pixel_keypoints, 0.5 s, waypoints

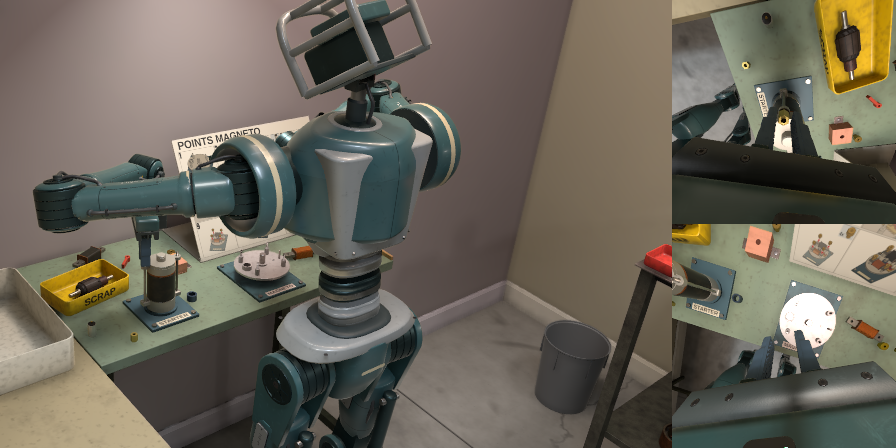R -179 -8 1906, -38 77 51, 33 -41 85, 30. L -419 73 1770, -11 88 46, -32 -47 83, 20. Base. Camera 1891, 11 -88 -46

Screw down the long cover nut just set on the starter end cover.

R441433500 L309476500307542499311555501 B500500500
